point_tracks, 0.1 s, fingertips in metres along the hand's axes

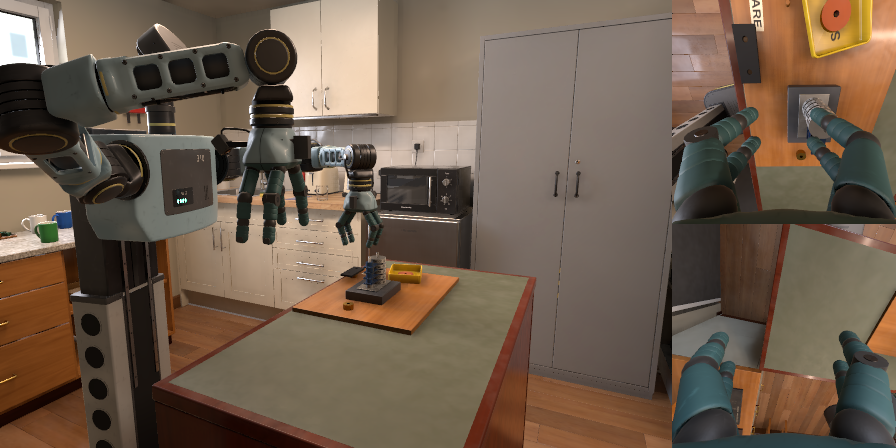R -85 1 623, 1 98 18, 27 -17 95, 112, tips 19 -66 131, 19 66 131, -19 66 131, -19 -66 131. L 65 44 1177, 1 98 17, 87 8 -49, 53, tips 19 35 131, 19 -35 131, -19 -35 131, -19 35 131. Base. Camera 1253, -1 -98 -18
0: (271.7, 137.0, 0.601)
1: (254.1, 232.5, 0.560)
2: (291.7, 216.0, 0.685)
3 thumb: (0.019, -0.066, 0.131)
4 index: (0.019, 0.066, 0.131)
5 middle: (-0.019, 0.066, 0.131)
6 ring: (-0.019, -0.066, 0.131)
10: (359.1, 194.6, 1.157)
11: (371.7, 240.6, 1.159)
12: (347.1, 238.0, 1.195)
13 thumb: (0.019, 0.035, 0.131)
14 index: (0.019, -0.035, 0.131)
15 middle: (-0.019, -0.035, 0.131)
16 ring: (-0.019, 0.035, 0.131)
base: (0.000, 0.000, 0.000)

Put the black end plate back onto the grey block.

0: (271.6, 137.0, 0.601)
1: (254.0, 232.6, 0.560)
2: (291.7, 216.1, 0.685)
10: (352.9, 208.3, 1.217)
11: (364.7, 252.1, 1.220)
12: (341.4, 249.1, 1.256)
